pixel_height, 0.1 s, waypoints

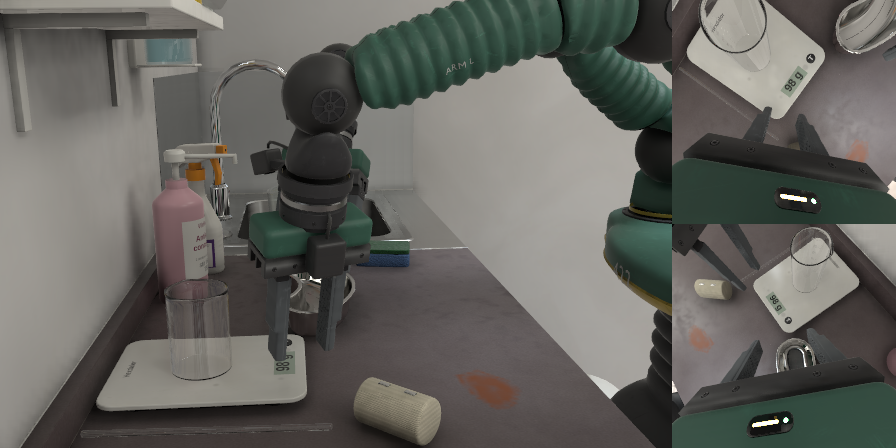R -36 248 827, -15 89 -43, -95 -1 33, 78. L -40 285 655, -11 97 21, 89 0 45, 43. Camera 359, 0 24 97, 100 1 0

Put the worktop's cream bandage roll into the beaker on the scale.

R325251111500486500502 L325334085483480489535
